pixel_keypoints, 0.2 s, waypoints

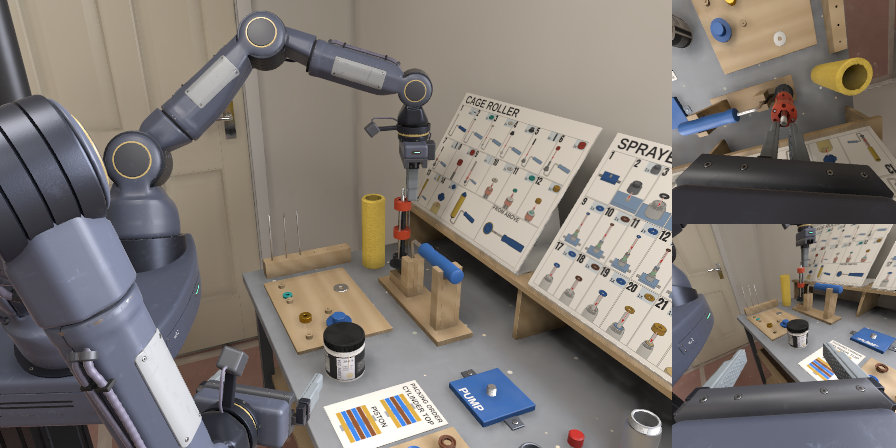R -84 207 703, 25 -15 96, 97 7 -24, 110. L 163 -66 1124, 3 91 40, 2 -40 92, 12. Base. Camera 1424, -3 -92 -40

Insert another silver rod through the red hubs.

R399795500 L574352491
